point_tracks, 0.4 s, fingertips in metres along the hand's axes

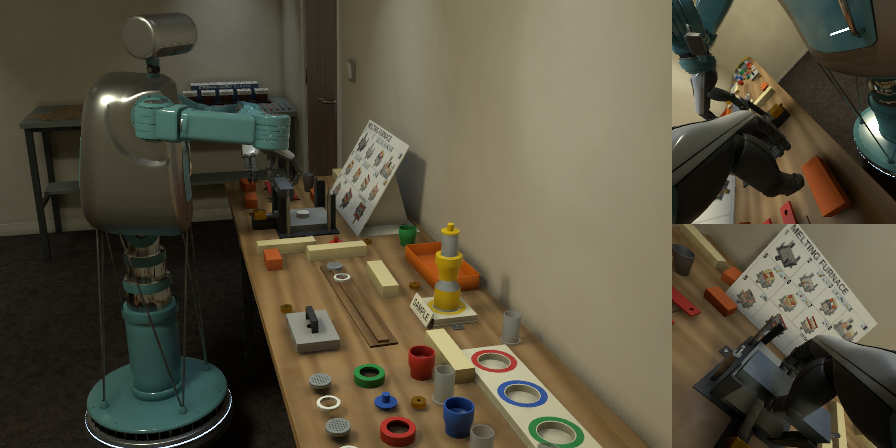R -162 -125 2118, 0 96 28, 98 -6 21, 34, tips 16 22 124, 21 71 125, 4 71 125. L -279 -154 2292, 4 95 32, -22 -31 93, 39, tips 15 -20 124, 21 -74 125, 4 -74 125. Base. Camera 699, -1 -95 -32
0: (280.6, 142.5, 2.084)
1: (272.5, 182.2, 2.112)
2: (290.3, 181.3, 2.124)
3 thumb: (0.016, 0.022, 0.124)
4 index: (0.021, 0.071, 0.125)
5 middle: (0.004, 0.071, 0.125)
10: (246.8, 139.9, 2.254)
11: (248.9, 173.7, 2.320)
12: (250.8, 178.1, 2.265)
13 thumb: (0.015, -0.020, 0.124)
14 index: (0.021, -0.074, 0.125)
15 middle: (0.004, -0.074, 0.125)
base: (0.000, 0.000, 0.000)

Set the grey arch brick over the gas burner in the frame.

0: (280.3, 157.8, 2.100)
1: (274.6, 196.9, 2.129)
2: (287.3, 196.3, 2.137)
3 thumb: (0.017, 0.045, 0.118)
4 index: (0.020, 0.055, 0.121)
5 middle: (0.004, 0.064, 0.123)
10: (246.9, 139.9, 2.253)
11: (248.9, 173.8, 2.319)
12: (250.9, 178.1, 2.265)
13 thumb: (0.016, -0.019, 0.124)
